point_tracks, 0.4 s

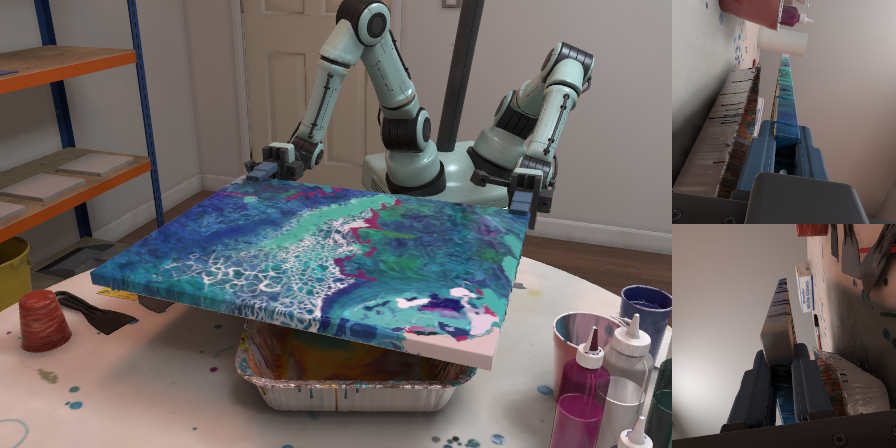R -150 -75 1144, -37 38 -85, 1 91 40, 19. L 294 -9 984, -37 37 -85, -1 -92 -40, 19. Camera 522, -1 -92 -40
0: (283.5, 164.3, 1.246)
1: (254.5, 173.4, 1.137)
2: (255.8, 192.9, 1.152)
10: (524.7, 193.0, 1.086)
11: (518.4, 206.6, 0.976)
12: (515.7, 228.6, 0.991)

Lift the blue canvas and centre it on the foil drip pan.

0: (301.4, 176.9, 1.223)
1: (272.8, 191.0, 1.117)
2: (273.3, 201.2, 1.125)
10: (550.2, 212.9, 1.048)
11: (543.8, 231.9, 0.942)
12: (542.2, 243.7, 0.950)
